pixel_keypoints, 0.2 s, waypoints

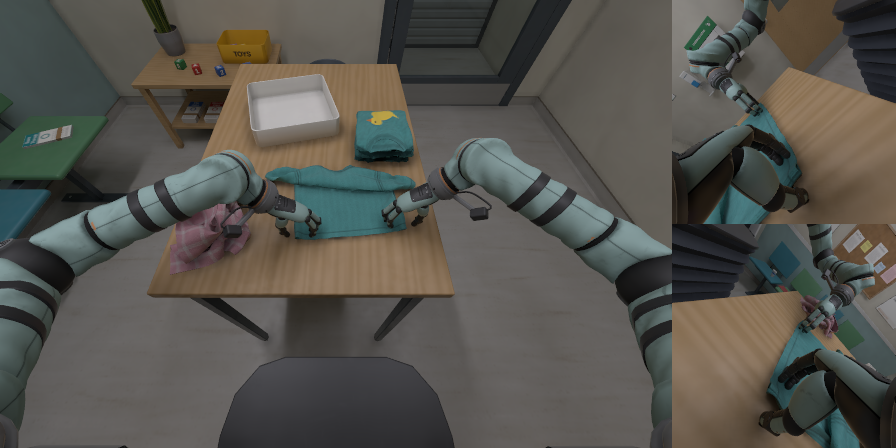R 153 -2 577, -1 54 84, -100 2 -2, 41, tips 13 13 104, 17 66 105, 3 66 105. L -82 20 563, 0 54 84, -100 7 -4, 41, tips 13 -12 104, 18 -66 106, 3 -66 105. Base. Head 0 48. Camera 1318, 0 -54 -84

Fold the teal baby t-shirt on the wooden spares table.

R580447505576498503554498504t500505500i500495500m500496500 L455463506451513505474511504t500494500i500506500m500505500
